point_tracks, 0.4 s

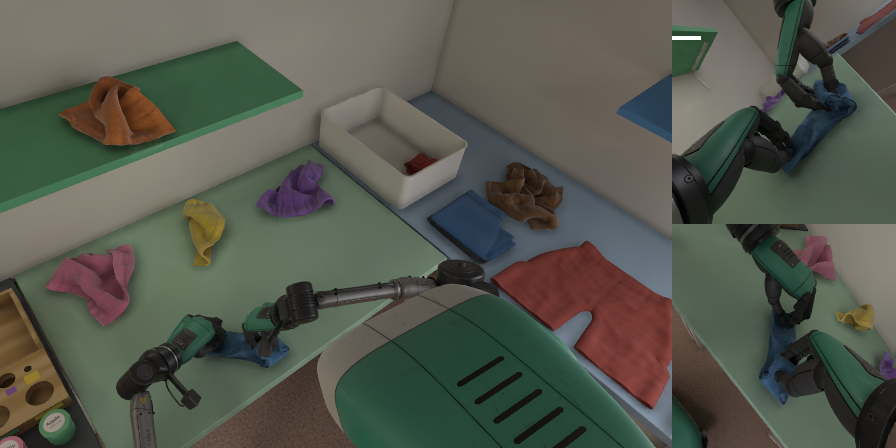R -152 269 1081, 5 74 67, -88 -29 38, 3, tips 17 41 123, 22 59 126, 4 59 125, -13 53 122, -28 54 110. L -259 255 1102, 19 29 94, -49 86 -16, 0, tips 15 -40 124, 21 -53 125, 4 -53 125, -13 -49 122, -28 -50 109. Base. Camera 1015, 9 -68 -72
0: (255.9, 313.0, 1.001)
1: (268.7, 349.8, 1.077)
2: (259.9, 345.8, 1.086)
3: (0.017, 0.041, 0.123)
4: (0.022, 0.059, 0.126)
5: (0.004, 0.059, 0.125)
6: (-0.013, 0.053, 0.122)
7: (-0.028, 0.054, 0.110)
10: (191.9, 334.9, 0.990)
11: (214.6, 343.4, 1.100)
12: (219.4, 335.3, 1.104)
13: (0.015, -0.040, 0.124)
14: (0.021, -0.053, 0.125)
15: (0.004, -0.053, 0.125)
16: (-0.013, -0.049, 0.122)
17: (-0.028, -0.050, 0.109)
base: (0.000, 0.000, 0.000)

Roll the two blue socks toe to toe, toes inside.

0: (262.8, 317.1, 0.997)
1: (268.9, 351.0, 1.080)
2: (257.1, 344.4, 1.088)
3: (0.015, 0.034, 0.124)
4: (0.021, 0.059, 0.125)
5: (0.004, 0.060, 0.125)
6: (-0.013, 0.060, 0.121)
7: (-0.028, 0.062, 0.109)
10: (191.9, 335.0, 0.990)
11: (214.6, 343.5, 1.101)
12: (219.4, 335.4, 1.104)
13: (0.015, -0.038, 0.124)
16: (-0.013, -0.048, 0.122)
